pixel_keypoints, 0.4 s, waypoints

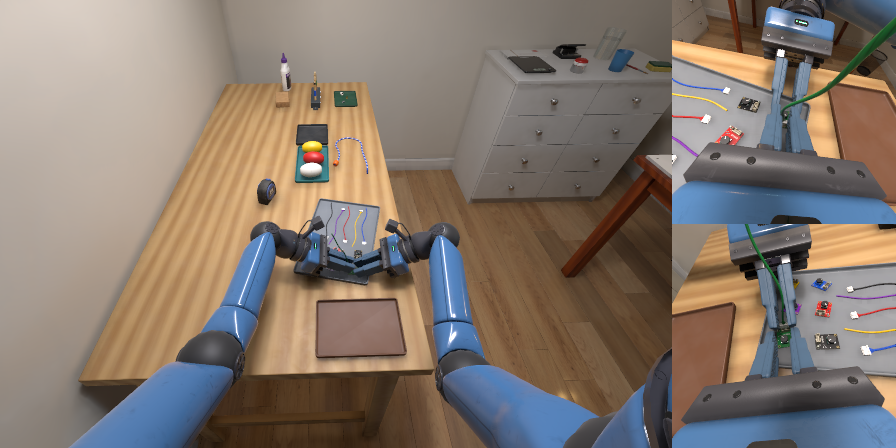R 62 114 845, -86 36 36, -1 -72 70, 21. L 32 105 839, 88 33 35, 1 71 -70, 12. Camera 707, 0 -70 -72

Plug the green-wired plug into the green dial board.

R565541500523568509522559492 L469538501511569495511548506
